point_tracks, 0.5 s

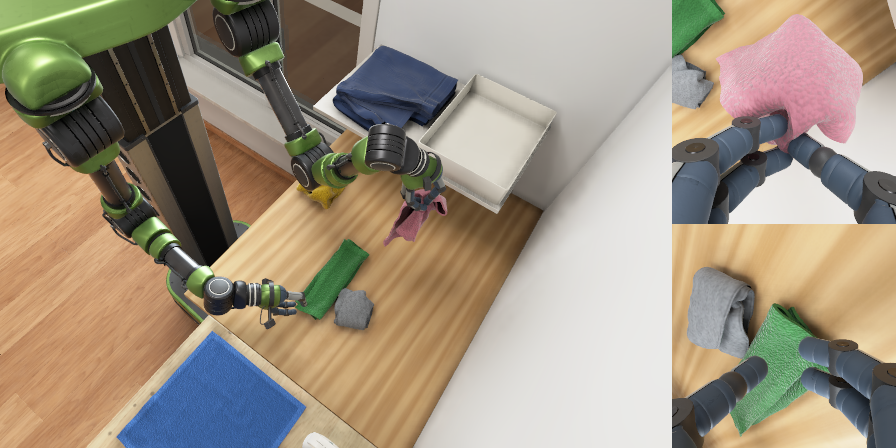R -110 230 1204, 56 35 75, -81 40 43, 21, tips 0 -20 146, 12 18 146, -12 19 146. L 204 -52 1007, 19 51 84, 95 -30 -3, 0, tips 0 11 144, 12 -6 147, -12 -1 146. Base. Camera 1241, 5 -52 -85
0: (267.0, 295.0, 1.114)
1: (301.8, 302.2, 1.195)
2: (290.4, 306.8, 1.212)
3: (0.000, -0.020, 0.146)
4: (0.012, 0.018, 0.146)
5: (-0.012, 0.019, 0.146)
10: (420.5, 169.5, 0.907)
11: (425.6, 199.7, 1.007)
12: (417.4, 202.3, 1.007)
13: (0.000, 0.011, 0.144)
14: (0.012, -0.006, 0.147)
15: (-0.012, -0.001, 0.146)
base: (0.000, 0.000, 0.000)

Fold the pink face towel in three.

0: (267.0, 295.1, 1.114)
1: (301.7, 302.3, 1.195)
2: (290.4, 306.8, 1.212)
4: (0.012, 0.018, 0.147)
10: (420.5, 169.5, 0.907)
11: (425.6, 199.7, 1.007)
12: (417.4, 202.2, 1.007)
13: (0.000, -0.017, 0.127)
14: (0.012, 0.018, 0.133)
15: (-0.012, 0.021, 0.133)
